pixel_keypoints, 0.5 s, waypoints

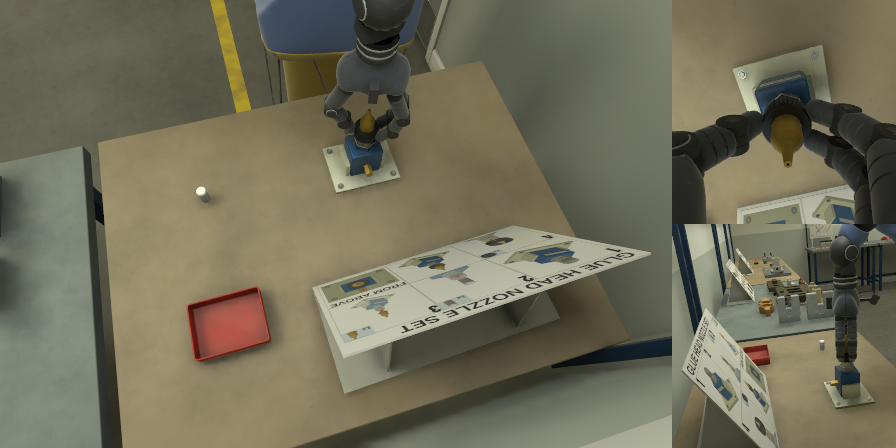R 54 -179 752, -2 38 92, 100 4 1, 35, tips 0 -29 176, 15 29 177, -15 29 177. Camera 763, 2 -38 -92

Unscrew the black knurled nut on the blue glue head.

R536284498522364490535342507t500523492i500483495m500483495
